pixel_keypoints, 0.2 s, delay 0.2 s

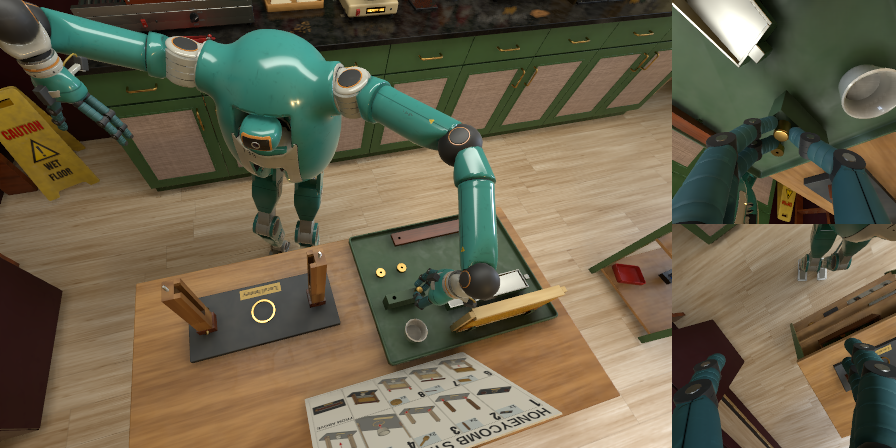R -541 -208 723, -5 52 85, 98 19 -5, 126, tips 0 -75 146, 12 74 147, -12 74 147. L 220 174 853, -26 27 93, -52 77 -37, 10, tips 0 13 145, 12 -15 148, -12 -13 146. Base. Camera 1742, 6 -53 -85

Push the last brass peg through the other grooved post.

R221287499i500500500m500500500 L607592502580604503583593499t500490496i500513495m500507497 B500500500
